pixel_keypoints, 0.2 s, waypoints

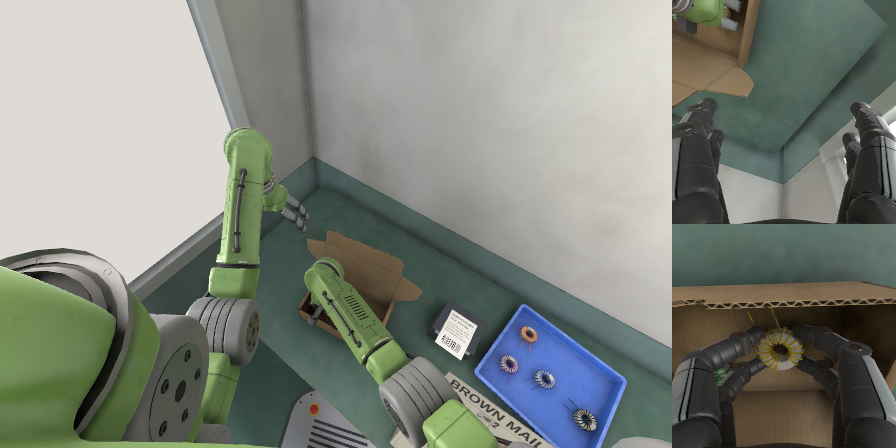R -18 262 869, 3 54 84, -88 -37 28, 26, tips 18 -26 145, 18 16 145, -18 20 144, -18 -27 146. L -155 -12 728, 3 48 88, -99 -11 9, 126, tips 19 74 147, 18 -74 147, -18 -74 147, -18 74 147. Base. Camera 1667, 0 -59 -81

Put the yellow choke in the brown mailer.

R491608509501632507486619510t500497500i500502500m500503501r500497501 L429452499t500499500i500500500m500501500r500499500 B500500500
